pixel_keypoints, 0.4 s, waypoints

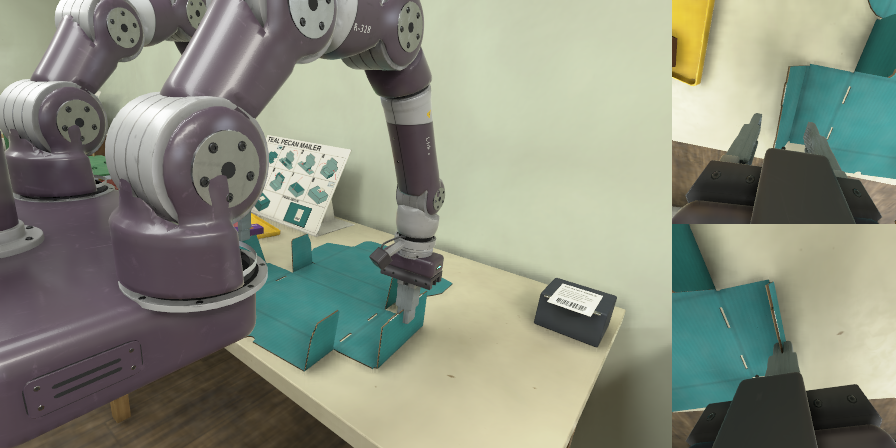R 127 163 739, -5 95 32, 80 23 -55, 2. L -250 19 1001, -5 95 32, 79 23 -56, 62. Base. Camera 451, 5 -95 -32

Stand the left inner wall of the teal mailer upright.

R577541500565629498573634502 L399463499404535513396530485 B500500500
